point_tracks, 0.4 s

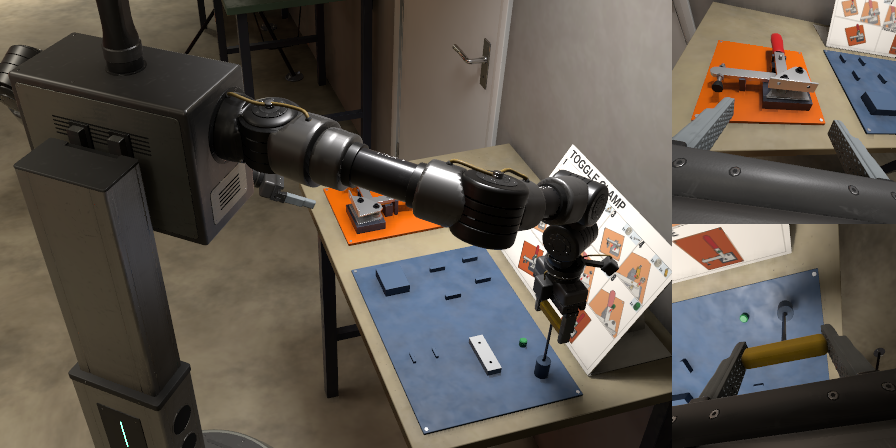R 408 182 1488, 2 78 62, 28 59 -76, 79. L -66 -84 1920, 92 27 29, 7 61 -79, 105. Camera 2086, -2 -79 -62
0: (561.2, 272.1, 1.414)
1: (538.8, 302.0, 1.526)
2: (564.3, 338.0, 1.451)
10: (261.2, 174.7, 1.886)
11: (309.0, 203.9, 1.871)
12: (307.0, 174.1, 1.969)

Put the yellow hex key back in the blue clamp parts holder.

0: (559.2, 278.9, 1.423)
1: (539.3, 311.8, 1.527)
2: (559.5, 340.8, 1.466)
10: (261.1, 174.6, 1.886)
11: (308.9, 203.9, 1.872)
12: (306.9, 174.1, 1.970)
